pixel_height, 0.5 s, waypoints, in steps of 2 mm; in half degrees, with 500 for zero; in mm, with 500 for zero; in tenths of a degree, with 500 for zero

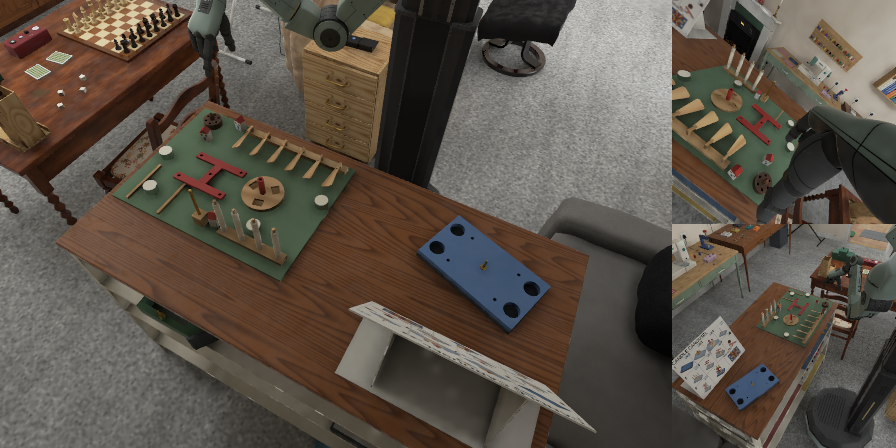R -310 732 1060, 0 100 0, -39 0 -92, 75, tips 20 -11 148, 20 115 150, 8 52 89, -13 49 79. Base. Camera 1851, 2 82 57, 100 -2 0

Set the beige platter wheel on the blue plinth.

R224088552500503500477t500514501i500479500m500500500r500500500 B500500500
